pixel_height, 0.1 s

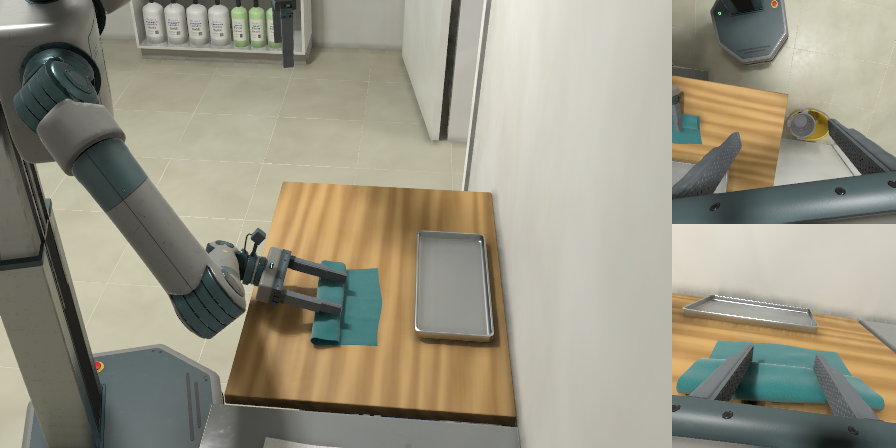R 2 1095 1209, 96 25 -11, -12 0 -99, 89. L -124 748 1668, 0 100 0, -21 0 98, 128. Camera 1128, 0 60 80, 100 0 0

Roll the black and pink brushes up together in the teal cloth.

R339293029501500501500 L283048380
